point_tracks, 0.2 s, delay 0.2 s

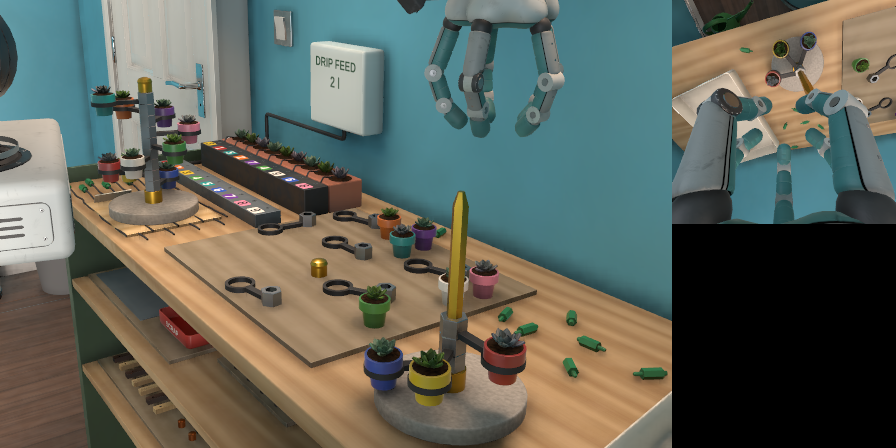R 159 -108 767, 1 94 33, 55 -29 79, 54, tips 0 -35 146, 33 -11 146, 21 28 147, -21 28 147, -33 -11 146. Camera 504, 0 -94 -33
0: (501.9, -10.8, 0.727)
1: (479.5, 121.7, 0.738)
2: (508.3, 108.7, 0.797)
3: (0.000, -0.035, 0.146)
4: (0.033, -0.011, 0.146)
5: (0.021, 0.028, 0.147)
6: (-0.021, 0.028, 0.147)
7: (-0.033, -0.011, 0.146)

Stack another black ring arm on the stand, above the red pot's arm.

0: (428.3, 22.9, 0.809)
1: (414.0, 142.2, 0.817)
2: (433.6, 128.2, 0.881)
4: (0.034, -0.011, 0.146)
5: (0.021, 0.029, 0.147)
6: (-0.021, 0.029, 0.147)
7: (-0.034, -0.011, 0.146)
